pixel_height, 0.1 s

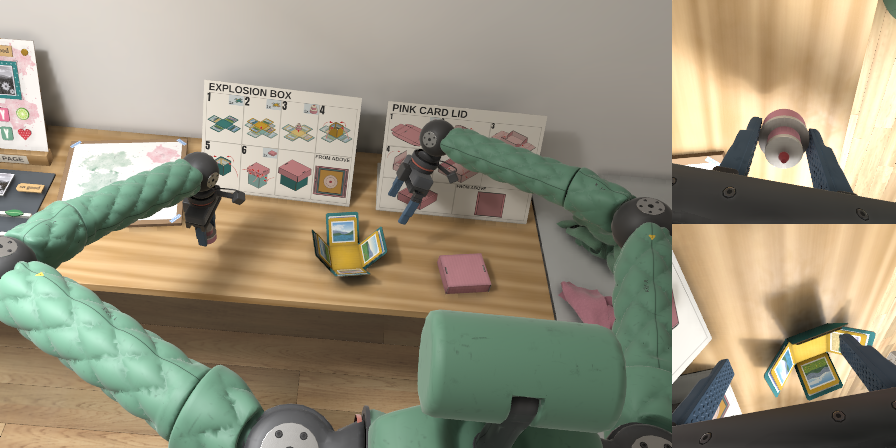R 235 1193 1113, -35 91 -24, 13 -20 -97, 110. L -240 1212 1012, -1 100 0, -23 0 -97, 46. Base. Camera 1314, 5 75 66, 100 -6 0

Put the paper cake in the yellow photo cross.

R397204121 L235231105500492500498 B500500500
